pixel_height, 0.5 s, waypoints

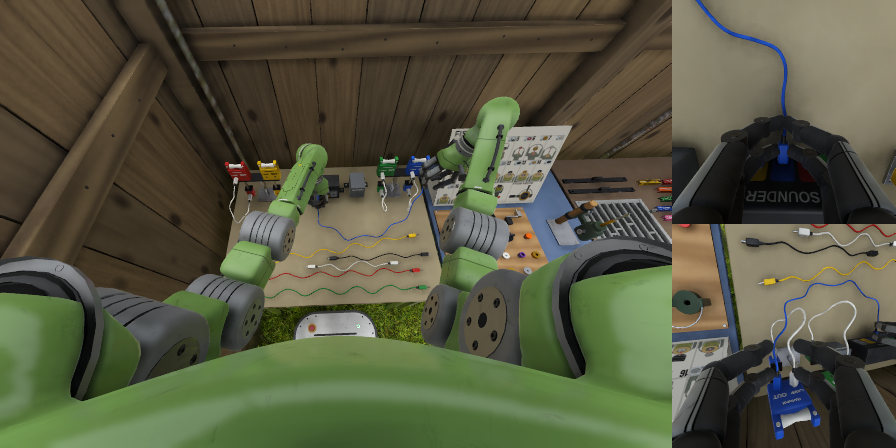R 312 611 462, -27 96 -1, -96 -27 -4, 21, tips 18 -19 147, 18 18 147, -18 19 147, -18 -19 146. L -75 777 486, 0 100 0, -100 0 -5, 0, tips 18 4 146, 18 -5 147, -18 -11 146, -18 10 145. Base. Camera 816, 0 89 45, 100 0 0

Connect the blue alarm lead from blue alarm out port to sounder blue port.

R429181205500500500501t500500500i500500500m500500500r500500501 L317198044501500500500t500462468i500552448m500551454r500450455 B500500500
